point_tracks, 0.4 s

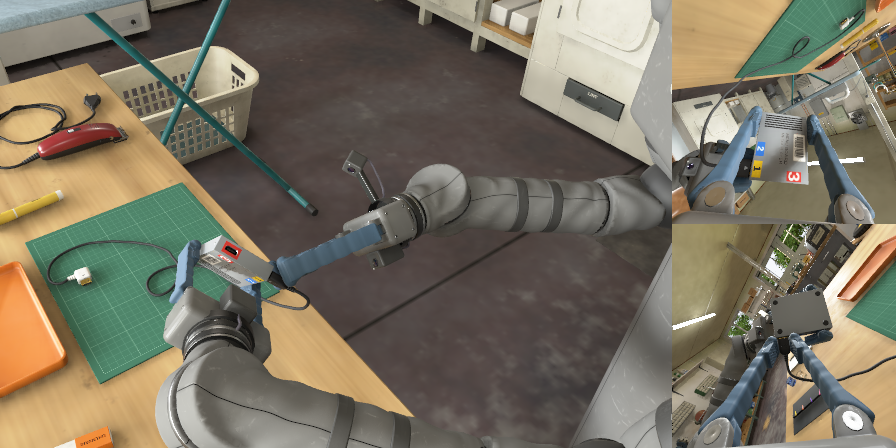R -58 55 722, -80 35 -49, -45 19 87, 17. L -139 59 748, -16 -37 92, -78 -52 -35, 69. Camera 676, 2 -75 -66
0: (365.6, 233.6, 0.780)
1: (291.3, 268.2, 0.705)
2: (279.1, 272.3, 0.738)
10: (218.0, 323.9, 0.638)
11: (187.2, 253.8, 0.733)
12: (249.9, 290.0, 0.764)

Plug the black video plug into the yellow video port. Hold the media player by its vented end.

0: (365.3, 237.2, 0.788)
1: (290.2, 271.2, 0.717)
2: (282.8, 272.7, 0.734)
10: (217.0, 323.3, 0.638)
11: (188.9, 254.1, 0.733)
12: (243.9, 287.4, 0.762)
